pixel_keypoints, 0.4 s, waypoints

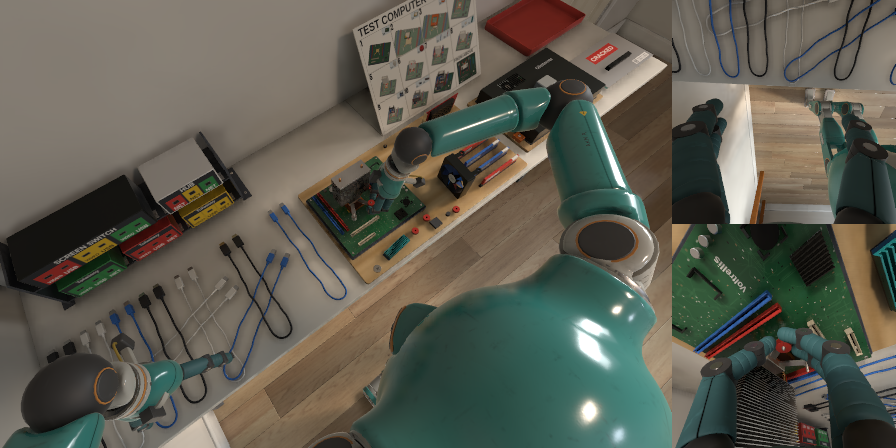R 98 -57 847, -22 41 88, 4 91 -41, 9, tips 0 -17 144, 12 1 143, -12 16 147. L -244 265 529, 5 43 90, 81 -54 21, 126, tips 0 75 145, 12 -74 147, -12 -74 147. Base. Camera 795, -5 -43 -90

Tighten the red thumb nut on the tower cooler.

R554429500536461498537471502t500526488i500485493m500477490 L306744500 B500500500
